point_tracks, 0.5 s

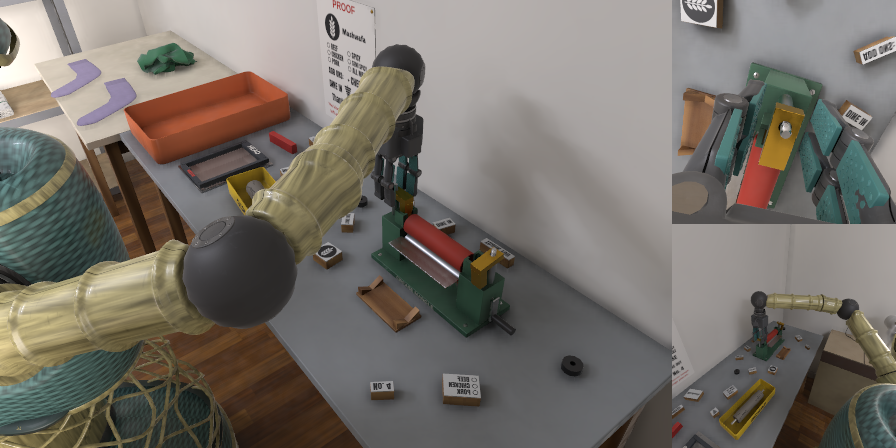R 115 -69 1001, 5 79 61, 82 -38 42, 41. Camera 722, -6 -79 -61
0: (396.1, 131.1, 0.928)
1: (382.5, 192.9, 0.989)
2: (407.0, 181.7, 1.014)

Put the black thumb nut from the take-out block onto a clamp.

0: (393.8, 109.9, 0.913)
1: (380.3, 174.1, 0.973)
2: (404.5, 162.8, 1.000)
